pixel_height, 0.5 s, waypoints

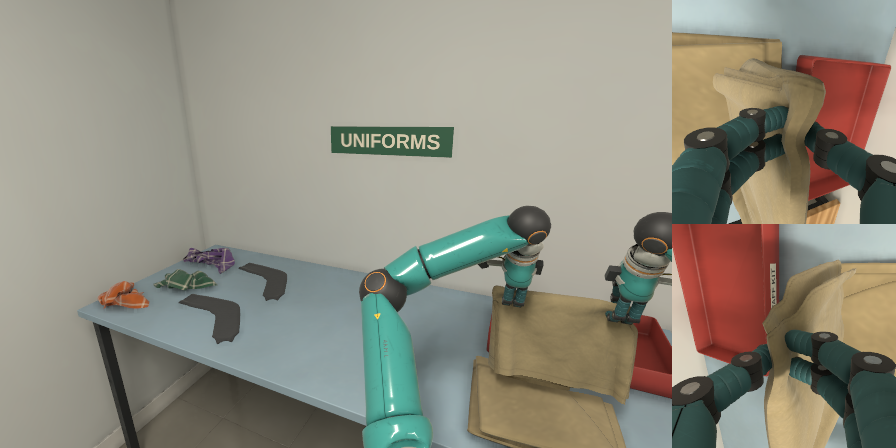R 575 430 673, 18 89 43, -34 46 -82, 4, tips 0 -13 146, 12 8 146, -12 9 146. L 389 435 745, 17 89 43, 34 -46 82, 5, tips 0 19 145, 12 -3 146, -12 -3 146. Base. Camera 735, -1 32 95, 100 3 0

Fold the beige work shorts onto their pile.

R615308305500500500496t500519491i500488495m500486494 L510295300500500500495t500483494i500512494m500512494 B500500500
